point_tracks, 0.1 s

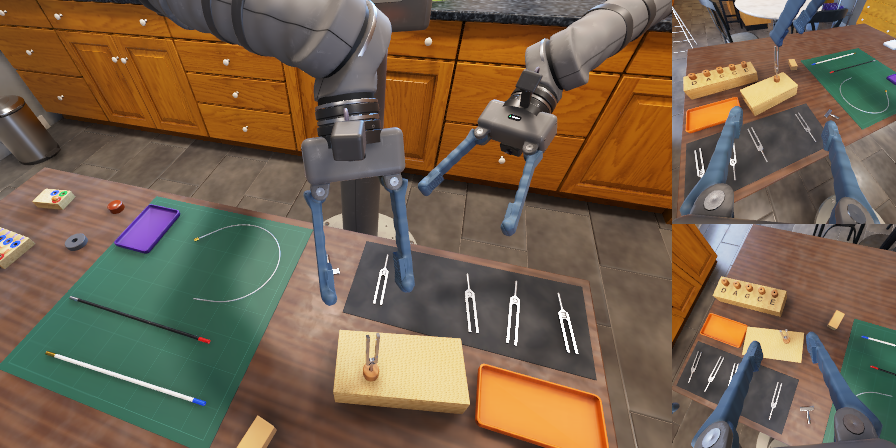R 34 64 393, 12 96 23, -99 15 -8, 70. L 192 -28 525, -55 84 1, -67 -45 59, 124. Camera 557, -5 -67 -74
0: (353.1, 173.6, 0.365)
1: (404.0, 274.1, 0.397)
2: (325.3, 287.0, 0.390)
10: (507.8, 136.7, 0.524)
11: (423.8, 185.3, 0.568)
12: (509.8, 225.9, 0.483)

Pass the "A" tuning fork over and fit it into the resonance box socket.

0: (353.3, 166.4, 0.361)
1: (404.8, 268.5, 0.393)
2: (325.3, 281.5, 0.385)
10: (507.9, 136.7, 0.524)
11: (423.9, 185.4, 0.567)
12: (510.0, 226.0, 0.483)
